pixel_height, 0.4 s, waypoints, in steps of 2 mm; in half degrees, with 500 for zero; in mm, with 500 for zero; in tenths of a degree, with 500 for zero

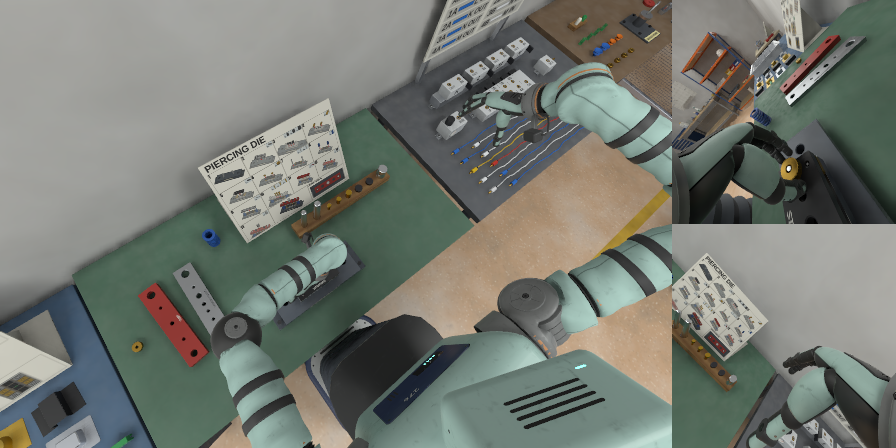R 362 541 446, 0 100 0, -61 0 79, 81, tips 13 -10 103, 20 89 104, 5 90 105. L -32 912 148, -1 100 0, 66 1 75, 33, tips 14 -17 105, 20 -63 106, 5 -62 105. Base. Camera 1844, 8 93 36, 100 -8 0

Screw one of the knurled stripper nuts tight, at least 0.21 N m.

R479126652500500500500t500500500i500500500m500500500 L299289465500443500501t500500500i500500500m500499500 B500500500
